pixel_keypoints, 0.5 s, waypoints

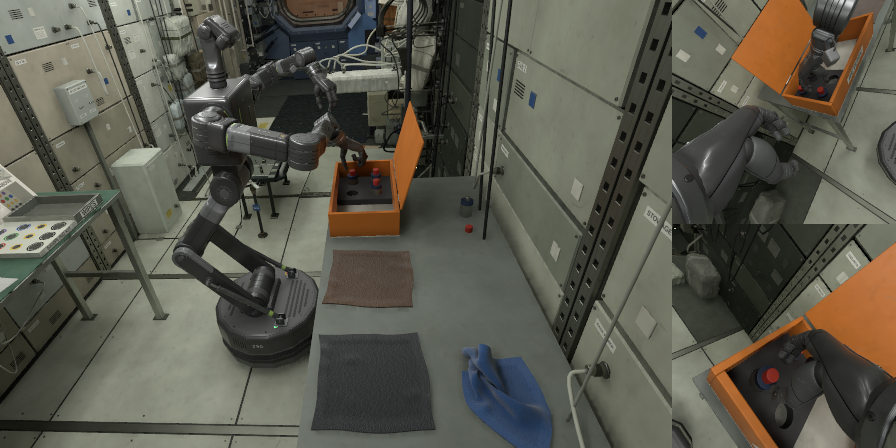R 70 -239 1610, 8 83 55, 93 -26 26, 44, tips 15 17 124, 24 76 125, 6 76 125, -10 40 66, -22 40 59. L -44 -508 1718, 7 83 55, -78 -30 55, 41, tips 15 -19 124, 24 -75 125, 6 -75 125, -10 -40 66, -22 -39 59. Base. Camera 797, -7 -83 -55

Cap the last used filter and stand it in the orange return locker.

R511351437507398442520394438t500500500i500500500m500500500r500500500l500500500 L487282500483323502495326498t500501500i500500500r500500500l501500500 B500500500
